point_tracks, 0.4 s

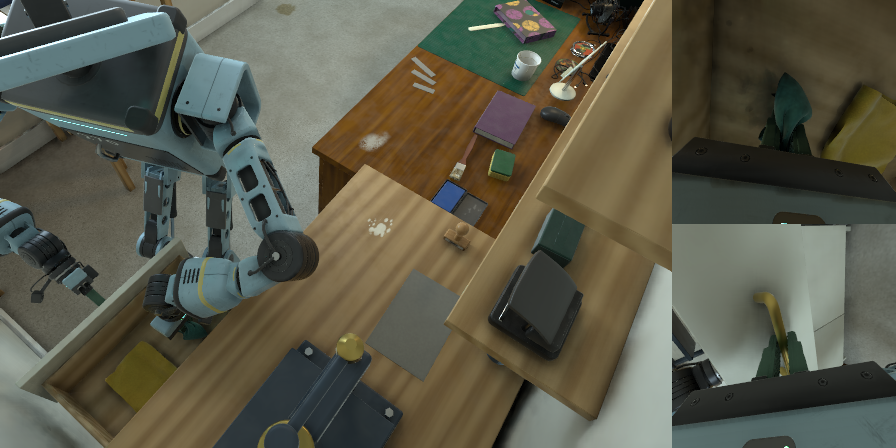R -571 212 1120, 64 73 26, -50 14 85, 12. L -379 260 1135, -3 52 85, -51 72 -46, 10. Base. Camera 1827, 4 -53 -85
0: (69.4, 274.4, 1.089)
1: (107.7, 307.9, 1.107)
2: (106.9, 307.6, 1.134)
10: (172.9, 308.3, 1.032)
11: (181.9, 330.4, 1.128)
12: (189.9, 320.5, 1.142)
base: (0.000, 0.000, 0.000)

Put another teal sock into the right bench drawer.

0: (69.9, 274.3, 1.090)
1: (108.1, 307.6, 1.112)
2: (107.5, 307.4, 1.131)
10: (174.8, 310.1, 1.045)
11: (176.1, 340.8, 1.127)
12: (198.1, 313.8, 1.166)
